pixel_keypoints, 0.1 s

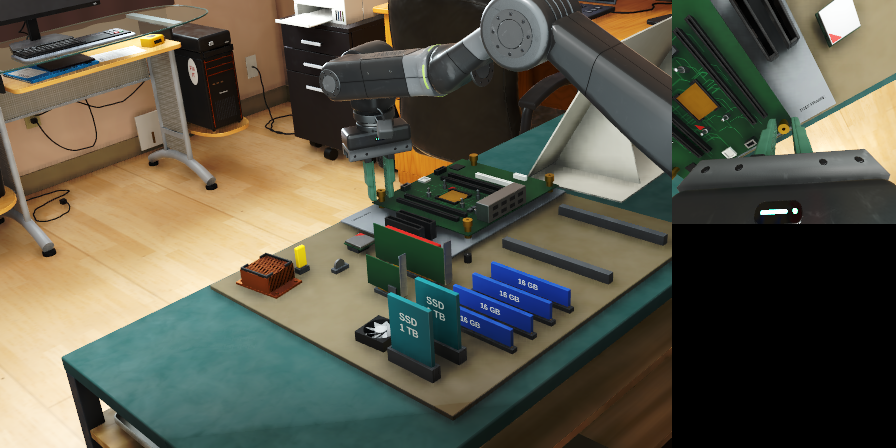R 79 -57 1551, 10 90 43, -96 20 -18, 21. Base. Camera 670, -10 -90 -43

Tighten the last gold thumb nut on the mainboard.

R538353501548447499538451502 B500500500
